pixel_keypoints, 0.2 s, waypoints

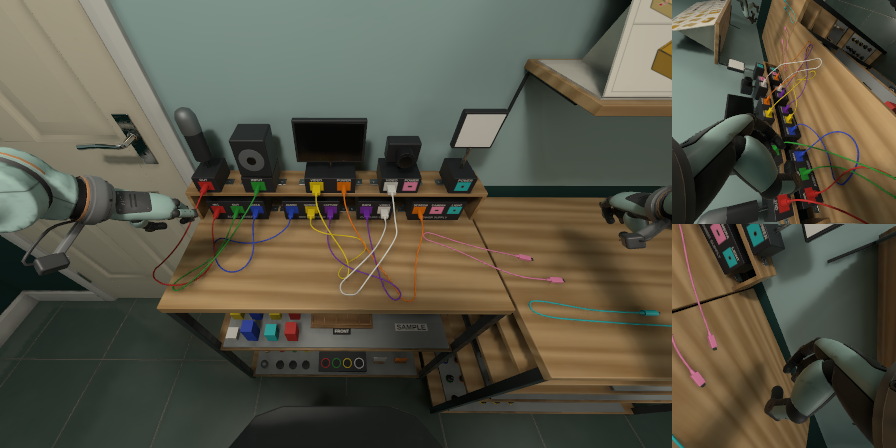R 532 12 472, 44 61 66, 5 -75 66, 13, tips 14 22 91, 14 57 91, 5 37 62. L -292 0 452, -17 29 94, -93 27 -25, 10, tips 14 -23 90, 15 -56 91, 6 -37 62. Base. Head 0 41. Camera 1366, 0 -66 -75

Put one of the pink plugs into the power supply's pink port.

R797444508780519513770502504t500500500i500499500m500500500 L300460500328503499350495502t500501500i500500500m500500500 B500499500
